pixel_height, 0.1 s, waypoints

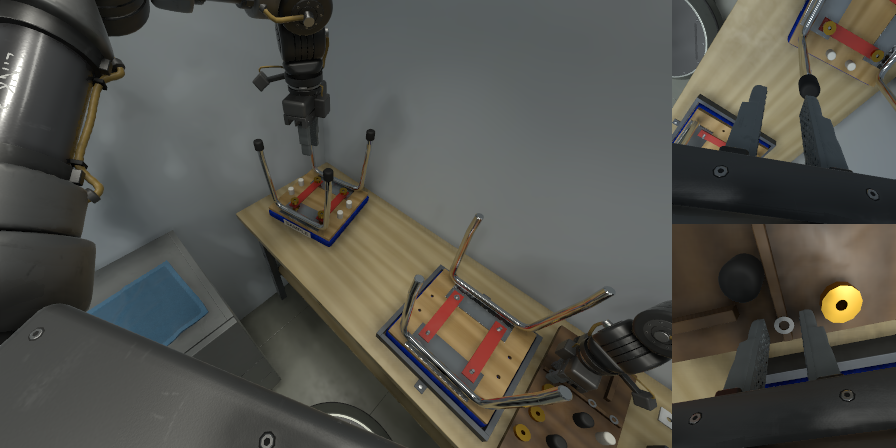R 525 716 145, 0 100 0, -73 0 -69, 26. L -58 343 524, 1 100 0, 34 0 94, 29. Base. Camera 753, 0 76 65, 100 0 0

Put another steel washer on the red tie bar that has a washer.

R555371034499499499500 L309144410501500500500 B500500500
